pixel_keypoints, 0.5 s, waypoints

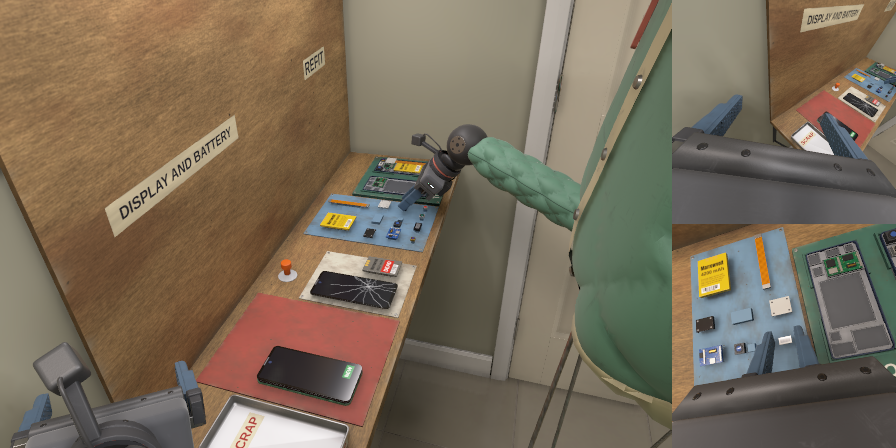R 168 -55 1243, -55 55 63, 34 -53 77, 28. L -206 157 483, -38 -12 92, 92 -15 36, 110. Base. Camera 665, -6 -83 -55

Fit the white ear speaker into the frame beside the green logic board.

R602417499566468503570457495 L279849500 B500500500
